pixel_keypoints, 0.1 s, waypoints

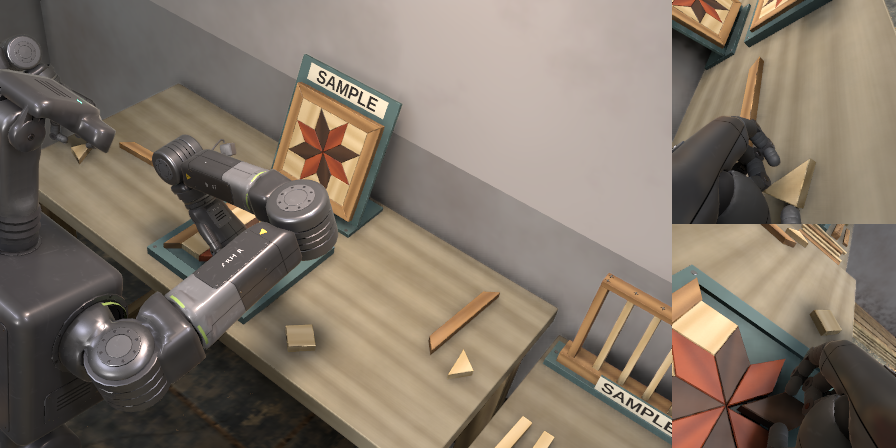R -195 68 1456, -7 71 70, 78 48 -41, 17, tips 17 24 107, 17 68 108, 6 45 63, -10 43 56, -22 42 51. L -554 -166 1668, -10 74 67, -97 -21 9, 25, tips 16 -19 106, 16 -75 108, 6 -43 74, -9 -40 66, -21 -39 59. Base. Camera 1074, 10 -74 -67

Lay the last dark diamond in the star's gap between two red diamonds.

R397483508394547505402554509t500508497i501492497m500500500r500499501l501499501 L236313500232379500254386499t500500500i500500500m500500500r500501499l500500499 B500500500
